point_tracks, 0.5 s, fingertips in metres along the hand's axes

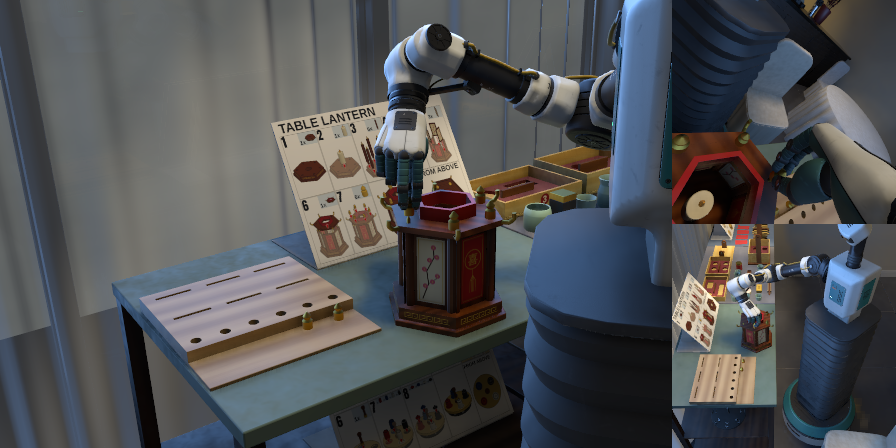R 117 -39 1205, 0 95 32, -18 31 -93, 3, tips 15 38 125, 24 54 125, 6 59 126, -10 42 57, -22 41 53. Base. Camera 611, -5 -93 -36
0: (412.2, 122.3, 1.167)
1: (410.3, 196.1, 1.216)
2: (409.0, 200.3, 1.194)
3 thumb: (0.015, 0.038, 0.125)
4 index: (0.024, 0.054, 0.125)
5 middle: (0.006, 0.059, 0.126)
6 ring: (-0.010, 0.042, 0.057)
7 little: (-0.022, 0.041, 0.053)
base: (0.000, 0.000, 0.000)

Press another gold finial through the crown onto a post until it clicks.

0: (412.5, 135.0, 1.175)
1: (410.4, 208.1, 1.222)
2: (409.3, 211.8, 1.203)
3 thumb: (0.015, 0.051, 0.120)
4 index: (0.023, 0.050, 0.124)
5 middle: (0.006, 0.050, 0.121)
6 ring: (-0.010, 0.043, 0.056)
7 little: (-0.022, 0.042, 0.052)
